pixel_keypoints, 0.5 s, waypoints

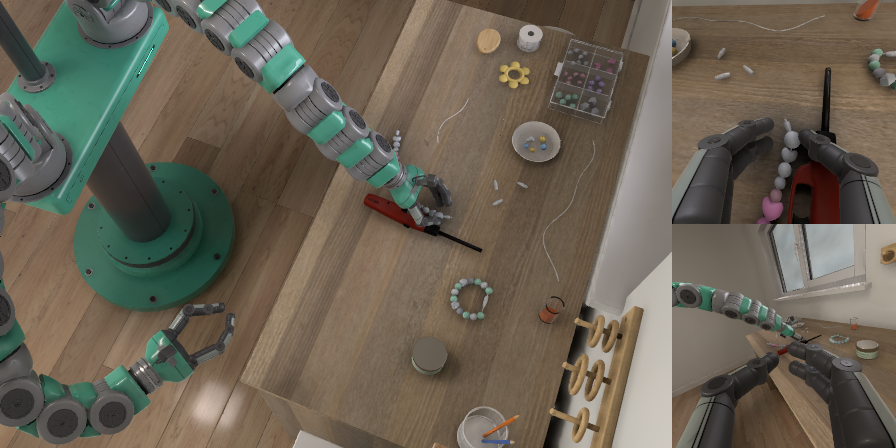R -201 163 1250, 75 -58 32, 65 74 -16, 10, tips 0 -14 145, 12 12 147, -12 12 147. L 228 -31 1552, 69 44 58, -31 90 -31, 26, tips 0 25 146, 12 -19 147, -12 -19 147. Camera 1420, -4 -43 -90

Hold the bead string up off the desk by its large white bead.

R331700500380624500393647500t500500500i500500500m500500500 L566445498599493500603472497t500499500i500511500m500511500
